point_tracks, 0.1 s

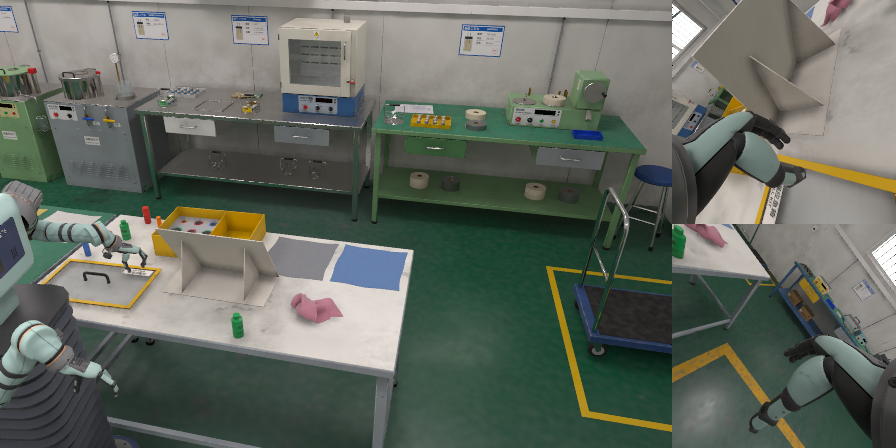R -595 413 1267, -1 87 50, 100 2 -2, 81, tips 13 -10 103, 18 89 104, 3 90 105. L -753 161 1919, -1 86 50, -79 31 -54, 38, tips 13 -15 104, 18 -65 105, 4 -66 105. Base. Camera 1232, 1 -87 -50
0: (83.7, 353.9, 1.207)
1: (75.2, 388.9, 1.268)
2: (115.4, 390.0, 1.266)
3: (0.013, -0.010, 0.103)
4: (0.018, 0.089, 0.104)
5: (0.003, 0.090, 0.105)
10: (128.4, 238.9, 1.859)
11: (127.0, 268.7, 1.904)
12: (142.3, 263.3, 1.935)
13: (0.013, -0.015, 0.104)
14: (0.018, -0.065, 0.105)
15: (0.004, -0.066, 0.105)
base: (0.000, 0.000, 0.000)

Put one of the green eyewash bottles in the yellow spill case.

0: (83.9, 354.0, 1.206)
1: (75.4, 389.0, 1.268)
2: (115.5, 390.1, 1.266)
10: (131.3, 243.1, 1.835)
11: (129.4, 273.1, 1.880)
12: (145.2, 268.0, 1.910)
13: (0.013, -0.014, 0.105)
